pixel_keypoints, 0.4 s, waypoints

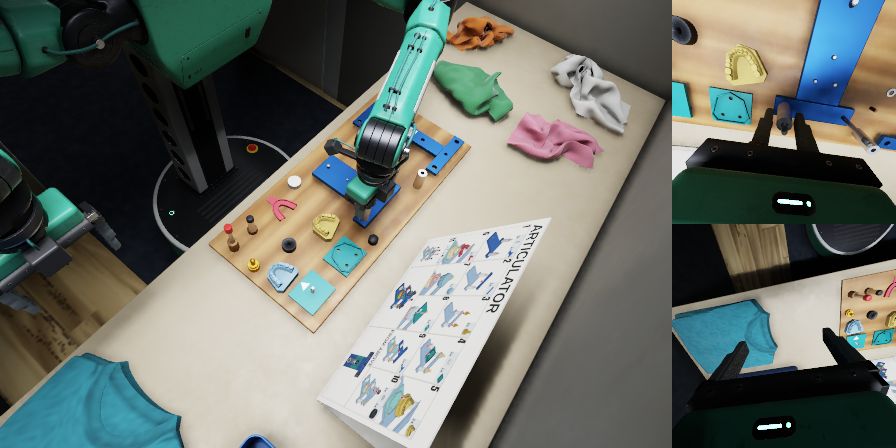R -351 63 541, -7 49 87, 63 -65 42, 110. L 64 -37 875, -6 48 87, 62 -66 41, 31. Base. Camera 1612, 7 -49 -87

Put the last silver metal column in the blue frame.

R183505500191623500279520500 L540409466538450470523472469 B500500500
